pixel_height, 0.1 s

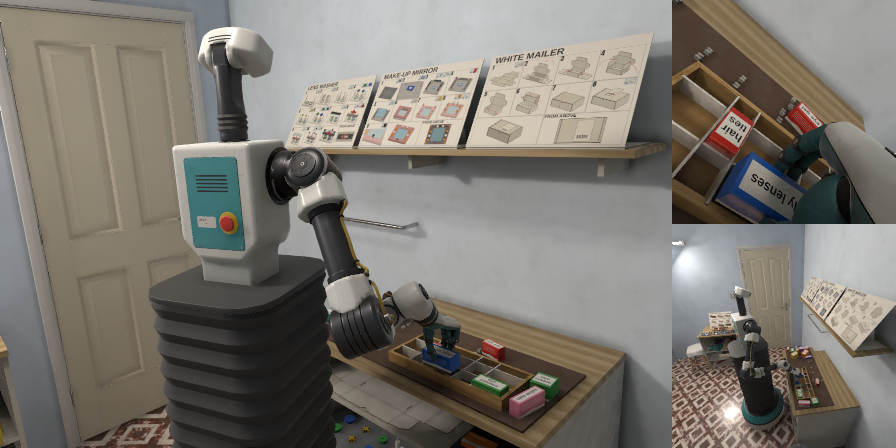R 245 614 1170, 8 100 3, 75 -8 65, 38, tips 15 19 125, 24 72 126, 7 72 125, -10 42 57, -22 41 52. Base. Camera 699, -1 21 98, 100 6 0

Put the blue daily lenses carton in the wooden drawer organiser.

R440350085500500500486t501509499i499495499m500496499r500500500l501499500 B500500500
